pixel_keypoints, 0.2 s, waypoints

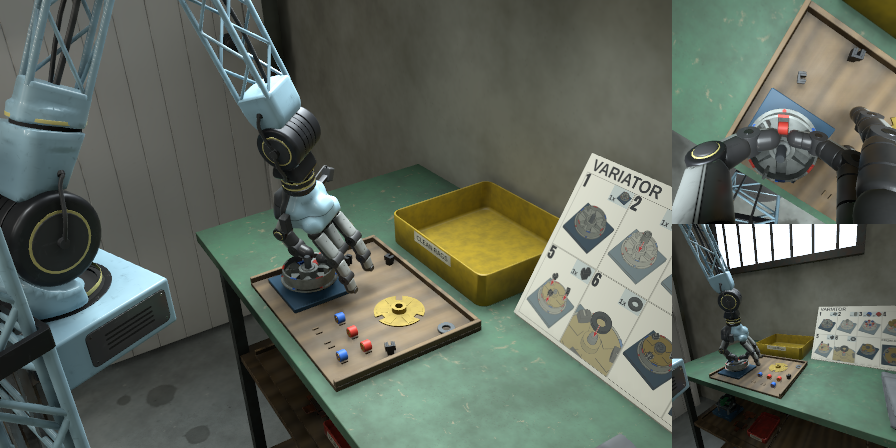R -39 66 1343, 14 75 65, 85 25 -47, 8, tips 0 -17 158, 30 95 176, 0 14 160, -30 95 176. Camera 759, -9 -87 -48

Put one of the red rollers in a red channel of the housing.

R468479500472547501487555499t500496500i500502499m500503500r500502499
